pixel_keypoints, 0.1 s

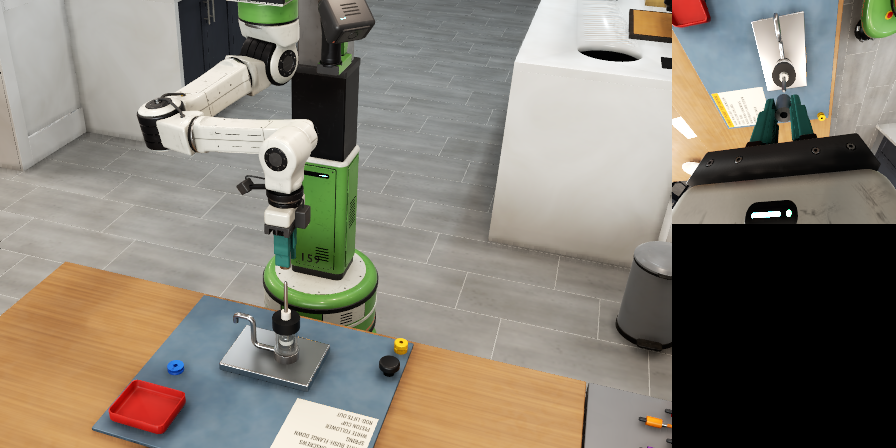R -98 63 1460, -2 86 51, 29 -48 83, 21. Base. Camera 1078, 2 -86 -51

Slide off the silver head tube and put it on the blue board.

R458442493457528500461520488 B500500500
